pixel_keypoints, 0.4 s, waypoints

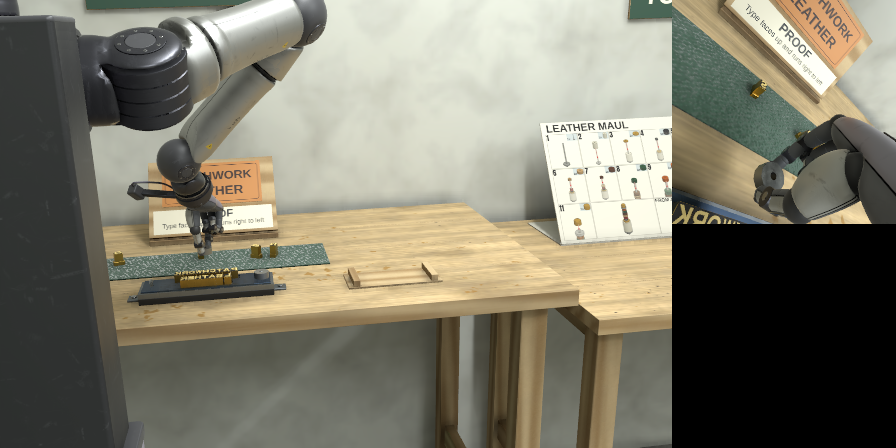R -237 40 1207, 4 96 28, 20 -28 94, 11, tips 12 22 104, 13 55 105, 6 37 54, -9 36 47. Base. Camera 435, -3 -96 -28

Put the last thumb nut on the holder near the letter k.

R310450449316554454319549447t501514496i502487496m500500500r500500500 B500500500
